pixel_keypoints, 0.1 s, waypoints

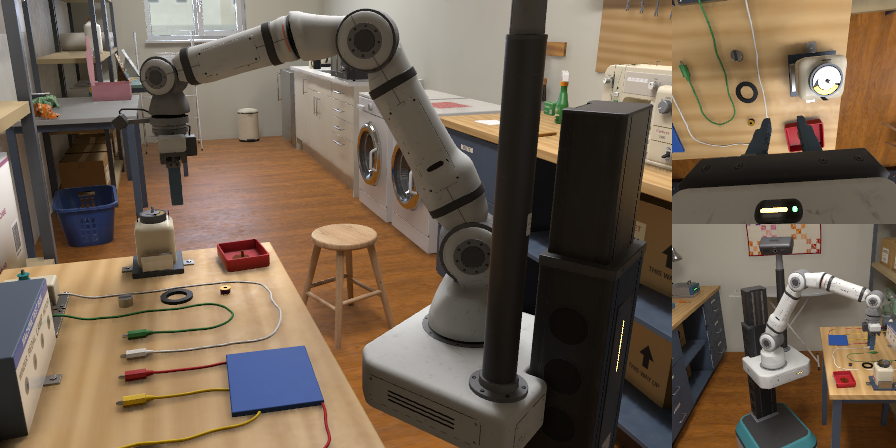R -304 -54 1171, 1 95 30, -28 -29 92, 36. Base. Camera 474, -1 -95 -31

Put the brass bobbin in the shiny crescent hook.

R361376460367479460365467462 B499500500
